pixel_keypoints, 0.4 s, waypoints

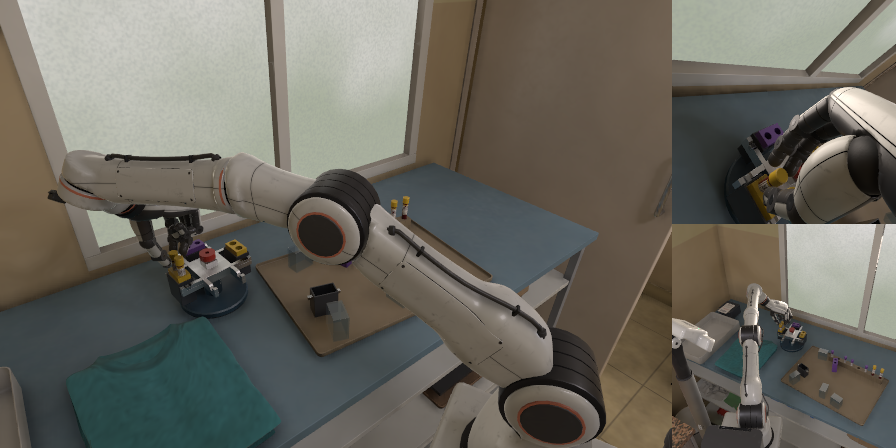R -359 62 944, 4 82 57, 28 -56 78, 24, tips 21 44 177, 34 89 178, 9 89 178, -14 57 93, -31 57 83. Base. Camera 709, 1 -85 -52

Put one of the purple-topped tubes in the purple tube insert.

R332438490340519491352502491t500500500i500500500m500500500r500500500l500498501 B500500500
